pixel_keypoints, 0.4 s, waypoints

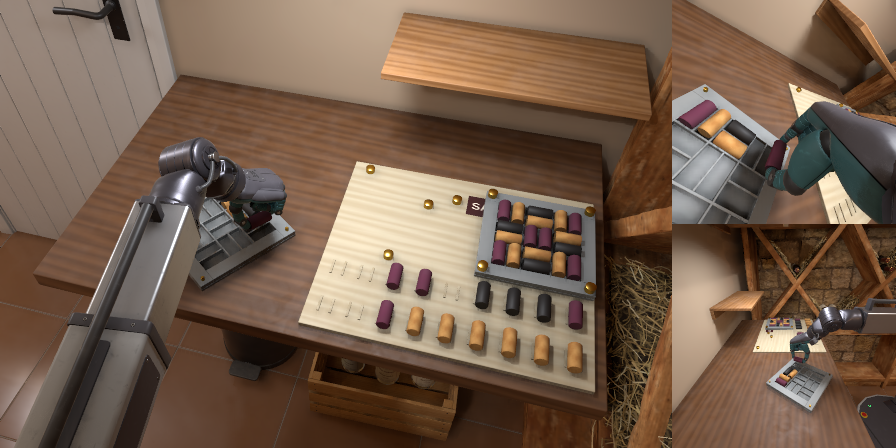R -134 -17 1080, 0 65 76, 78 -48 41, 21, tips 15 15 122, 16 69 123, 7 33 70, -8 29 64, -17 31 56. Base. Camera 1725, 0 -66 -75

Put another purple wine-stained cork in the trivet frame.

R419416505420493508432483502t500510498i501489499m500500500r500500499l500500501 B500500500
